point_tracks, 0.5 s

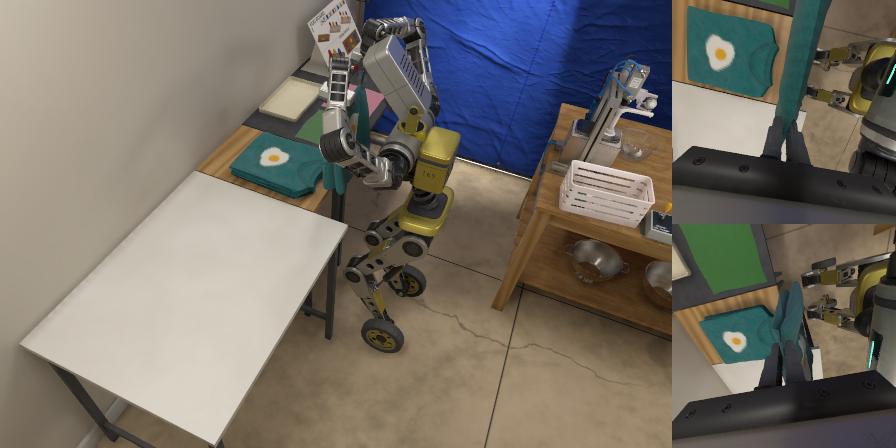R 96 -512 1837, -16 72 68, 90 39 -20, 6. L -4 -356 1684, -8 58 81, 90 39 -19, 7. Base. Camera 1385, 4 -68 -73
0: (367.7, 53.3, 1.756)
1: (357.8, 83.0, 1.840)
2: (364.3, 85.3, 1.835)
10: (336.5, 89.5, 1.587)
11: (337.4, 119.3, 1.681)
12: (330.1, 116.5, 1.687)
base: (0.000, 0.000, 0.000)

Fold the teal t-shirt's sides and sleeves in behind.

0: (370.2, 72.0, 1.807)
1: (362.8, 101.1, 1.890)
2: (369.3, 102.9, 1.883)
10: (340.1, 108.8, 1.638)
11: (343.5, 137.2, 1.729)
12: (336.5, 135.0, 1.736)
